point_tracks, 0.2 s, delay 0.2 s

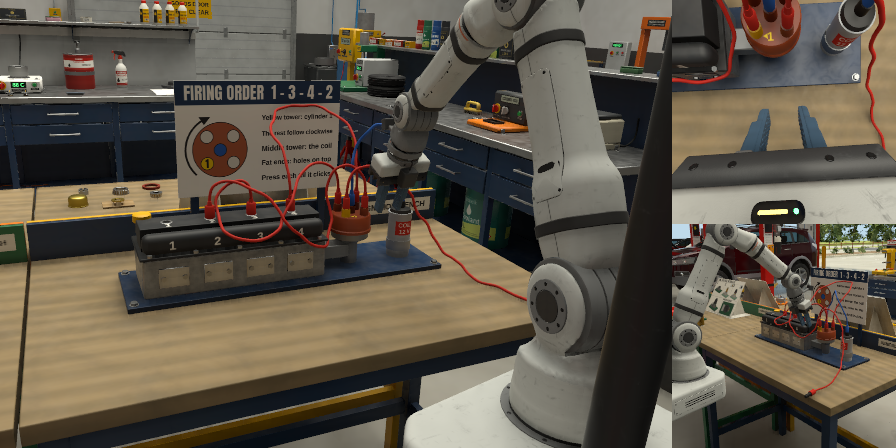R 110 -41 1266, -18 76 63, 90 -14 42, 33. Base. Camera 559, 4 -95 -32
0: (401.4, 156.5, 1.190)
1: (376.3, 205.3, 1.255)
2: (398.2, 202.1, 1.277)
base: (0.000, 0.000, 0.000)

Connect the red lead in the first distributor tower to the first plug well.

0: (433.8, 152.9, 1.204)
1: (418.2, 210.7, 1.240)
2: (439.1, 206.6, 1.263)
